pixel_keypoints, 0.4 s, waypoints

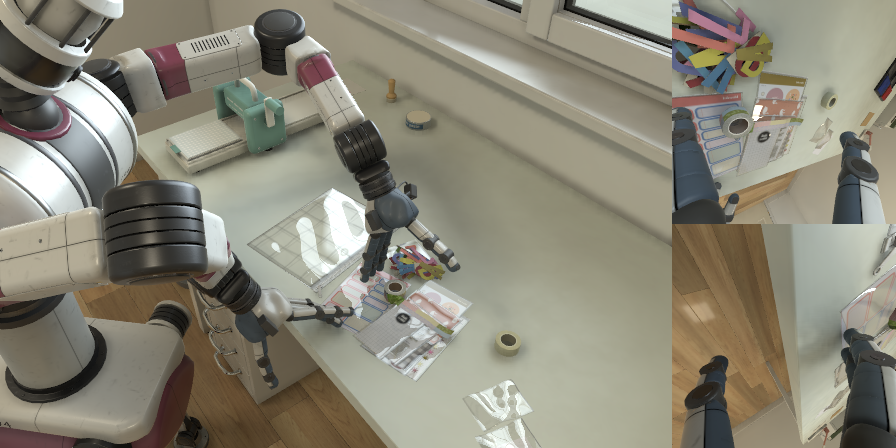R -56 216 1055, 58 65 50, 73 -68 4, 126, tips 0 -76 145, 23 74 146, 0 74 147, -23 103 129. L 138 78 1069, 42 89 18, 68 -18 -71, 126, tips 0 76 145, 23 -99 132, 0 -101 130, -23 -101 130. Camera 835, -3 -76 -65

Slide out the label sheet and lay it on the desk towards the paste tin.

R423629503434734502497647504t500501500i500487504m500500500r500500500 L544490491607576492542589493t500500500i500495495m500500500
